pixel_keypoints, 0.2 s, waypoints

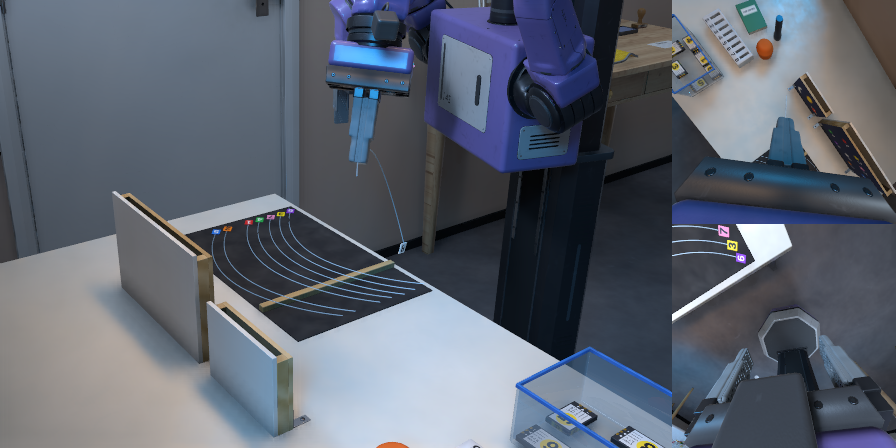R 28 -188 1548, -2 91 42, -34 -40 85, 94. L 27 -82 945, -13 99 3, -99 -14 10, 0. Camera 613, 2 -91 -42

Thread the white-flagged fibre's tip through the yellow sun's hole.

R515257500 L551253464519406470535412466
